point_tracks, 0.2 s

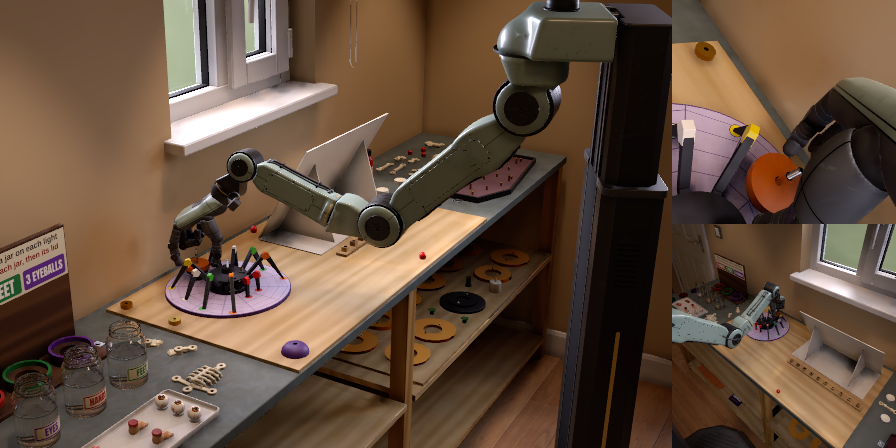R -326 84 2240, 1 92 38, -100 -3 8, 43, tips 19 14 149, 19 99 150, 8 53 78, -13 51 69. Base. Camera 979, 1 -93 -37
0: (192.2, 211.3, 2.194)
1: (208.7, 259.4, 2.238)
2: (182.2, 258.6, 2.243)
3: (0.019, 0.014, 0.149)
4: (0.019, 0.099, 0.150)
5: (0.008, 0.053, 0.078)
6: (-0.013, 0.051, 0.069)
base: (0.000, 0.000, 0.000)

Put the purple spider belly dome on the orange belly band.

0: (192.0, 208.6, 2.192)
1: (209.3, 256.8, 2.235)
2: (181.3, 256.0, 2.240)
3: (0.019, 0.012, 0.149)
4: (0.019, 0.100, 0.150)
5: (0.008, 0.054, 0.085)
6: (-0.013, 0.048, 0.077)
